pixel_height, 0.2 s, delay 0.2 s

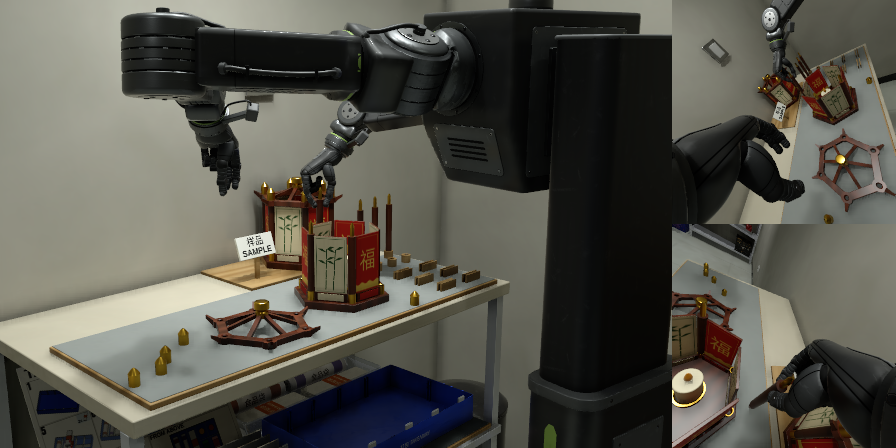R -37 318 1631, 6 99 -13, -98 4 -17, 5, tips 15 25 104, 15 49 104, 6 36 54, -8 34 49, -17 30 49. L -182 223 1292, 0 100 0, -9 0 -100, 43, tips 12 -11 104, 20 -67 105, 6 -67 105, -8 -34 55, -18 -33 50. Base. Camera 507, 0 22 98, 100 0 0

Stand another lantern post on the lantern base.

R351201189501461498495t500506499i501494498r500500500l501500500 L226185284500500500499t500500500i500500500r500500500l500500500 B500500500
